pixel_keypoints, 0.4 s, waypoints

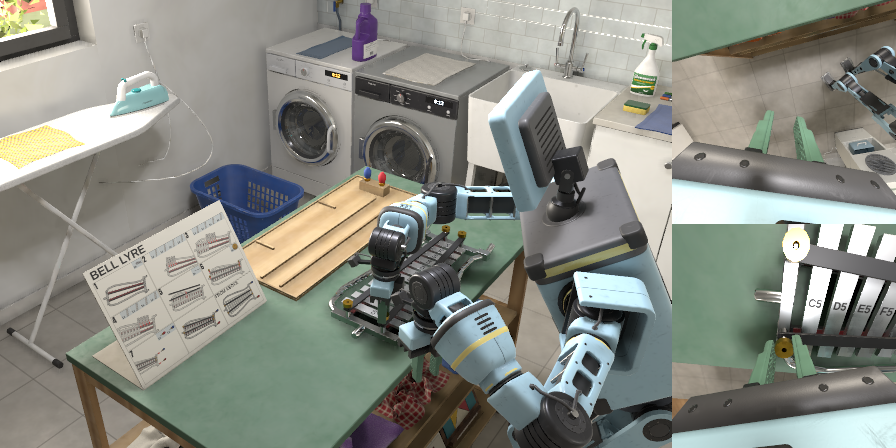R 118 224 1710, 0 85 52, 28 -50 82, 24. L 176 290 1360, -1 85 52, 89 -23 39, 29. Base. Camera 1145, 0 -86 -51

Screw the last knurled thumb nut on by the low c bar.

R548575500544640502547627499 L593647500 B500500500
